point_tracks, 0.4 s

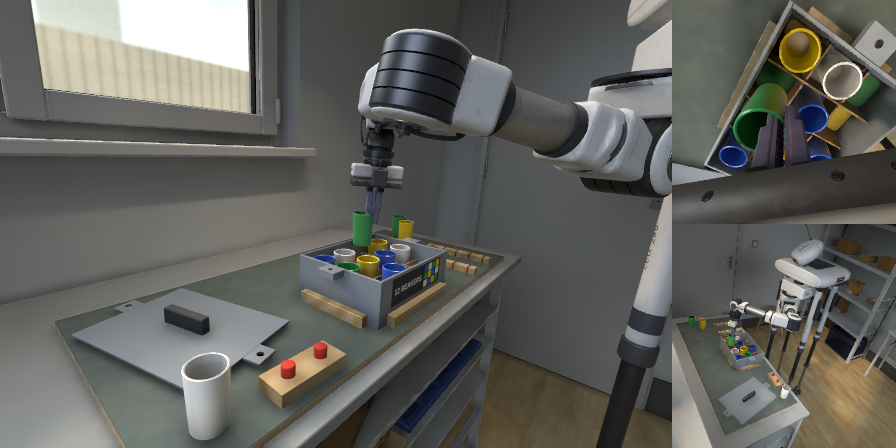R 83 -14 765, -8 97 22, 100 6 8, 4. Base. Camera 315, 4 -97 -22
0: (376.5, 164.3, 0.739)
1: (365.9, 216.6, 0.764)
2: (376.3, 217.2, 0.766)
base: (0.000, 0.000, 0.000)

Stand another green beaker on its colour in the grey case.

0: (374.8, 194.8, 0.753)
1: (365.3, 245.1, 0.779)
2: (373.7, 245.6, 0.781)
